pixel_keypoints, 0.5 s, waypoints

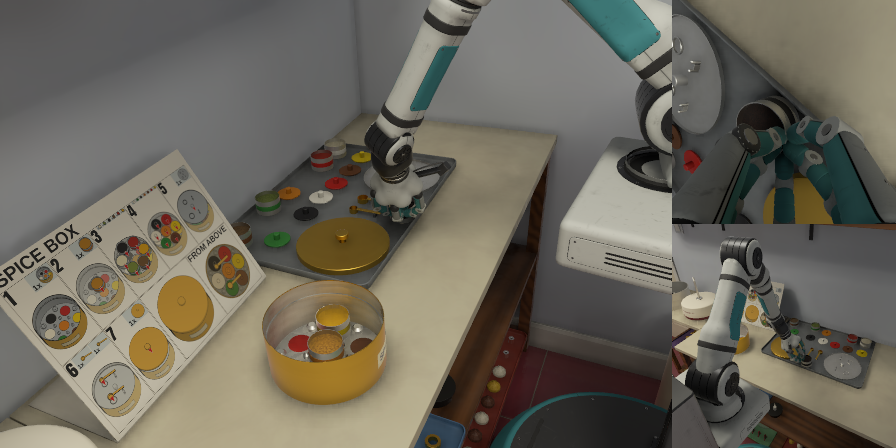R 138 -32 1277, 17 46 87, -68 70 -24, 5, tips 0 -10 147, 16 -3 145, 4 5 145, -8 12 145, -10 -4 148. Base. Camera 708, -9 -84 -53

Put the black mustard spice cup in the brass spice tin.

R558423493566462493560471495t500508496i494501497m496495497r504493497l511504494
